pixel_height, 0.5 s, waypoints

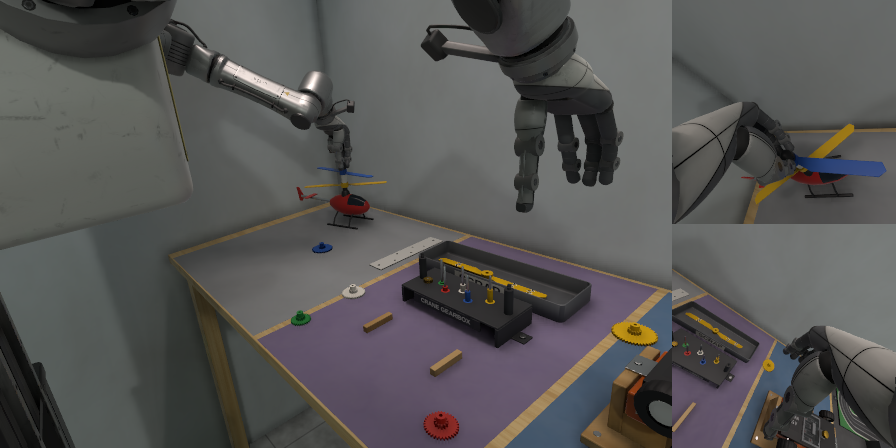R 226 151 463, 0 100 0, 83 0 56, 104, tips 9 -10 133, 25 112 135, 7 113 135, -11 113 131. L -11 249 1172, -1 100 0, -30 -1 -96, 11, tips 16 -35 134, 26 -62 135, 7 -63 134, -11 -46 60. Base. Camera 424, -4 34 94, 99 12 0

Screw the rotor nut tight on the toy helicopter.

R551184273 L341163174499581499489t500501500i499500500m500501500r499499500 B500500500
